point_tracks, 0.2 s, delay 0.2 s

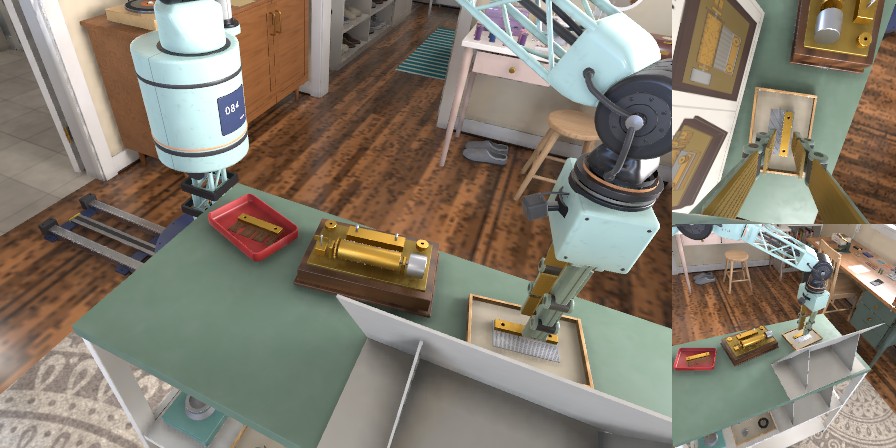R 306 139 653, -5 76 65, 27 -62 74, 32. Base. Camera 576, 4 -76 -65
0: (568.0, 259.3, 0.575)
1: (537.9, 328.5, 0.634)
2: (535.1, 301.7, 0.673)
base: (0.000, 0.000, 0.000)

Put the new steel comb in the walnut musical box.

0: (560.6, 264.9, 0.589)
1: (531.9, 332.1, 0.648)
2: (529.6, 305.6, 0.687)
